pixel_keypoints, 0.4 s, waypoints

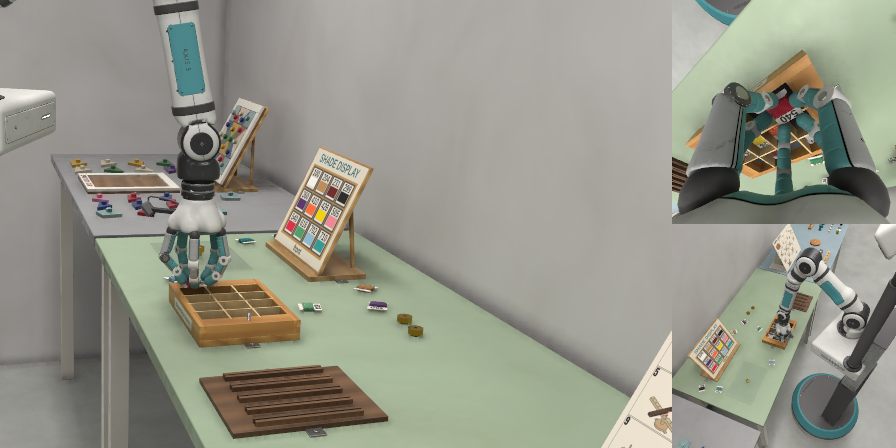R -256 97 1695, -5 97 22, 93 -3 36, 33, tips 0 -25 145, 23 -8 146, 15 20 146, -14 20 146, -22 -8 146. Base. Camera 1394, 6 -98 -21

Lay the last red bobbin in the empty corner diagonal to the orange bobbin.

R362485501350582502370579499t500501500i493502497m497497497r503496497l507502497 B500500500
